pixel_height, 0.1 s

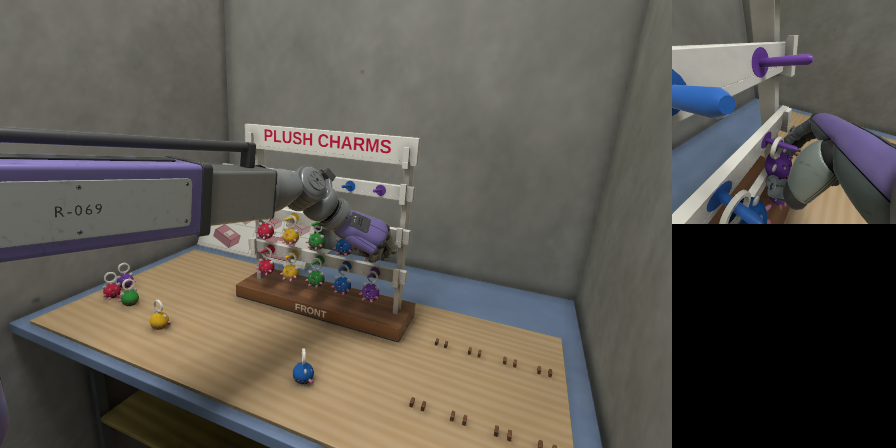R 93 316 817, 18 81 56, 96 -1 -29, 34, tips 16 22 121, 24 71 123, 7 71 123, -8 29 64, -17 31 56. Base. Camera 515, 1 30 95, 100 -4 0

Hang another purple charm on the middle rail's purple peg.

R372251199500500500501t500499500i500501500m500502500r501500500l500500501 B500500500
